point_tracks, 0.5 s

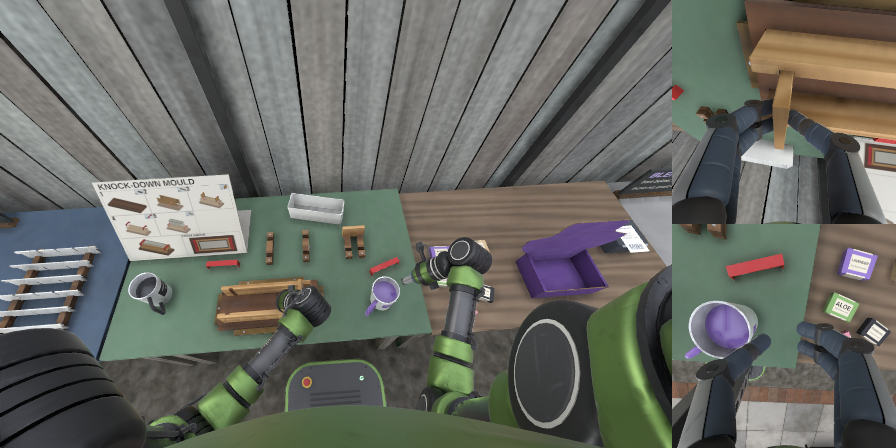R 252 166 868, 2 30 95, 95 -30 7, 28, tips 0 -23 146, 12 22 146, -12 22 146. L -117 227 908, 5 10 99, -100 8 5, 5, tips 0 10 144, 12 -12 146, -12 -13 146. Base. Camera 1824, 0 -52 -86
0: (427.7, 271.2, 0.753)
1: (409.1, 279.0, 0.866)
2: (423.7, 274.1, 0.869)
3: (0.000, -0.023, 0.146)
4: (0.012, 0.022, 0.146)
5: (-0.012, 0.022, 0.146)
10: (291.0, 299.6, 0.788)
11: (294.9, 293.4, 0.908)
12: (302.6, 292.8, 0.907)
13: (0.000, 0.010, 0.144)
14: (0.012, -0.012, 0.146)
15: (-0.012, -0.013, 0.146)
base: (0.000, 0.000, 0.000)

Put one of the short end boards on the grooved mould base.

10: (292.9, 303.8, 0.825)
11: (297.3, 297.2, 0.944)
12: (303.2, 296.8, 0.943)
13: (0.000, -0.016, 0.128)
14: (0.012, 0.012, 0.133)
15: (-0.012, 0.013, 0.132)
